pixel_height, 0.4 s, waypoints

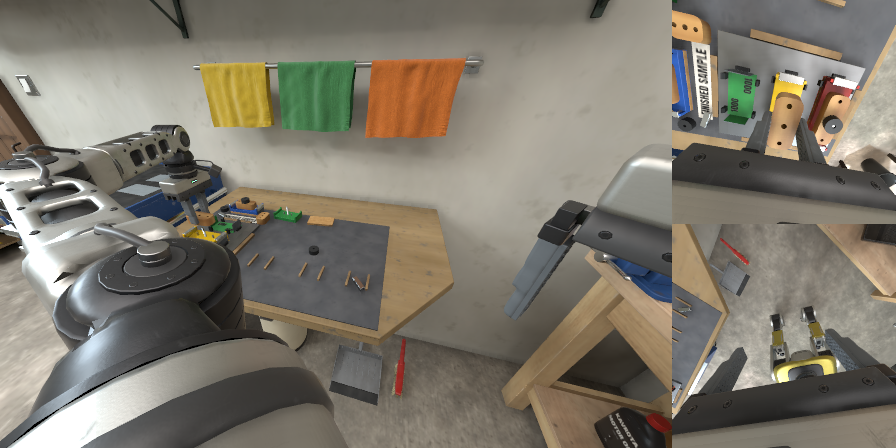R 181 148 68, 0 100 0, 56 0 -83, 110. L -387 322 550, 0 100 -1, -26 0 -96, 33. Base. Head 56 32. Camera 430, 0 54 84, 100 0 0

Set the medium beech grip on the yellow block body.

R633368282 L198218098500501501467 B500500500
